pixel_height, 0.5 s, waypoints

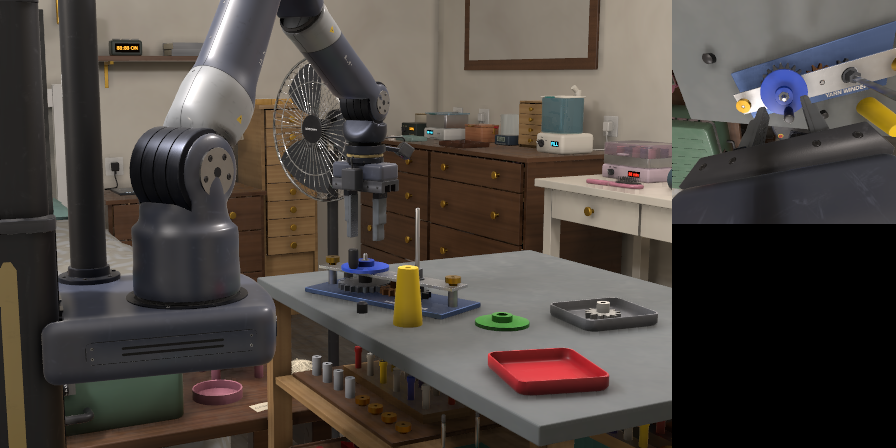R 49 275 1661, 0 100 1, 75 0 -66, 48. Base. Camera 389, 0 16 99, 100 1 0

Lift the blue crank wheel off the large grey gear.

R364257068500499500500 B500500500
